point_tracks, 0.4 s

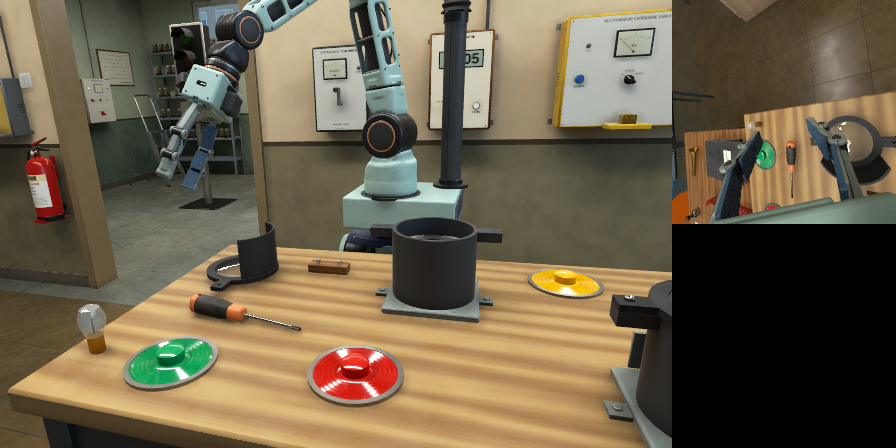R -275 -89 778, -36 93 -8, 13 14 98, 78. Camera 341, -4 -96 -28
0: (205.2, 110.6, 0.788)
1: (165.4, 165.1, 0.730)
2: (191.9, 178.8, 0.826)

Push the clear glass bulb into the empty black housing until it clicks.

0: (171.6, 128.3, 0.717)
1: (147.0, 199.1, 0.671)
2: (157.4, 199.9, 0.758)
